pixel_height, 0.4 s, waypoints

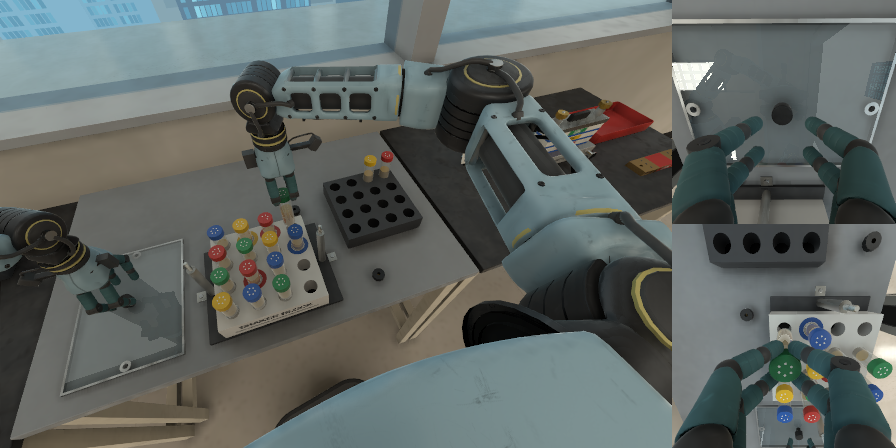R -114 426 393, 0 100 0, 34 0 -94, 3, tips 19 -8 130, 19 12 130, -19 15 130, -19 -13 131. L -453 542 222, 0 100 0, -32 0 95, 43, tips 19 29 131, 19 -30 131, -19 -30 131, -19 30 131. Base. Camera 610, 0 81 59, 100 0 0

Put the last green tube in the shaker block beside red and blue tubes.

R287209126500500500497t499506497i500488494m500487495r500513494 L121289068499500499501t500500500i500501501m500501501r500500500 B500500500
